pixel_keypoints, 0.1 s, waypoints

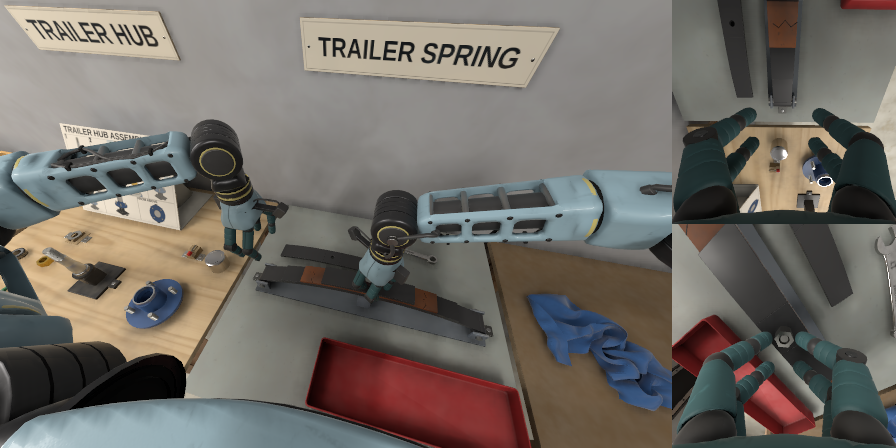R 89 137 503, 0 65 76, 75 -50 43, 23, tips 19 -19 131, 19 20 131, -19 18 131, -19 -19 131. L -175 35 496, 0 65 76, -23 74 -63, 57, tips 19 37 131, 19 -36 131, -19 -36 131, -19 37 131. Base. Camera 611, 0 -65 -76

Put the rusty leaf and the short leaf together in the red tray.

R543548493531593509540590480t500509497i500487496m500487496r500512497 L403463501411546496429501505t500500500i500500500m500500500r500500500 B500500500
